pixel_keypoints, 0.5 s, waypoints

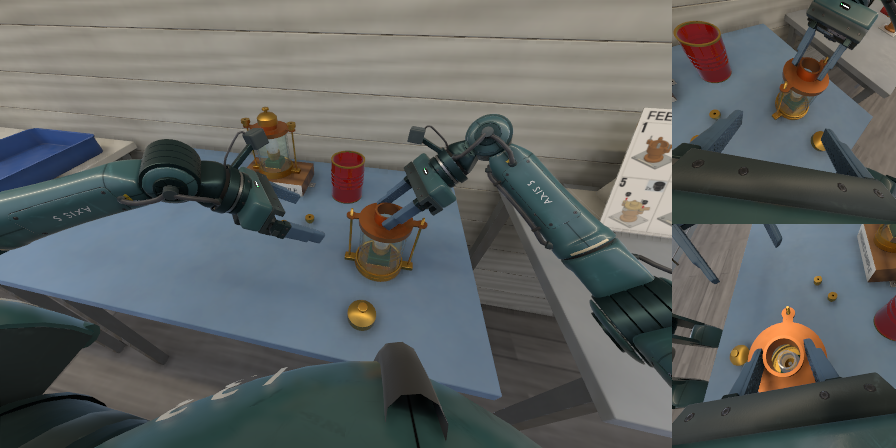R 103 -23 491, -68 54 49, -3 -69 72, 54. L -59 -16 444, 69 23 69, 44 61 -65, 110. Base. Head 13 44. Camera 488, 0 -72 -69

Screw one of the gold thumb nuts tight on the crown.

R602421496554500489546460503 L405453508480519509454457508 B500500500
